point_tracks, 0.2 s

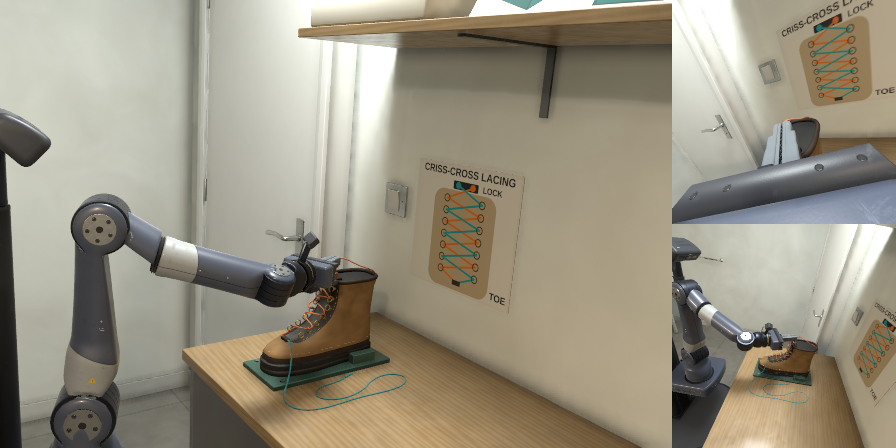R -5 84 1437, 52 -16 84, 85 17 -49, 1. Base. Camera 642, 6 -98 -21
0: (302.9, 272.3, 1.336)
1: (328.9, 259.3, 1.442)
2: (336.8, 261.1, 1.432)
base: (0.000, 0.000, 0.000)

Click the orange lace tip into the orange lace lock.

0: (302.9, 272.7, 1.338)
1: (329.3, 260.2, 1.443)
2: (336.8, 262.0, 1.433)
